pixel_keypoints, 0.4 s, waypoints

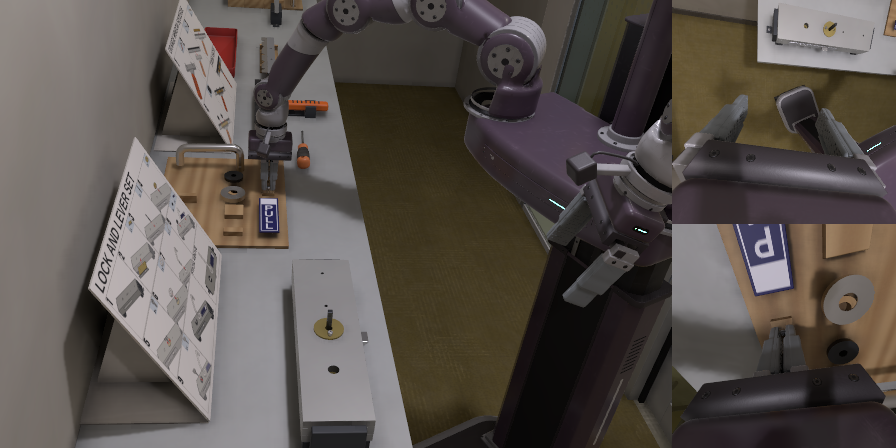R -154 -93 1627, -9 82 56, -99 -3 -12, 8. L 282 47 861, -41 67 62, 4 -66 75, 94. Base. Camera 879, 8 -82 -56

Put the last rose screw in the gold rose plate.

R434364498436434497428433498 L797453500
